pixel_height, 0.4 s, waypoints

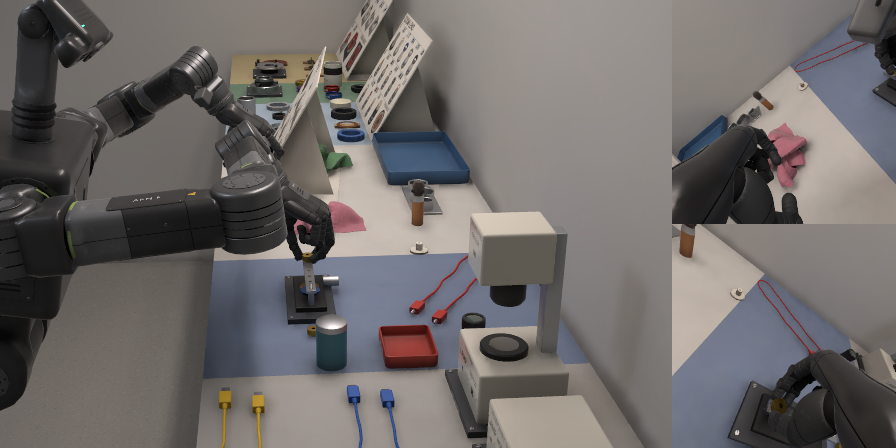R -48 667 1549, 0 100 0, 100 0 -4, 11, tips 16 32 124, 23 58 125, 6 57 125, -10 40 64, -21 39 57. L -161 595 1786, 0 100 0, -99 0 -10, 22, tips 17 -21 107, 17 -72 107, 6 -43 75, -10 -40 66, -22 -39 60. Base. Camera 733, 0 37 93, 100 0 0

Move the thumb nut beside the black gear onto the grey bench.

R308251069500460500489t501513496i499493498m500493497r500500495l501501497 L252170138500500500501t500501500i500500500m500500500r500500500l500500500 B500500500
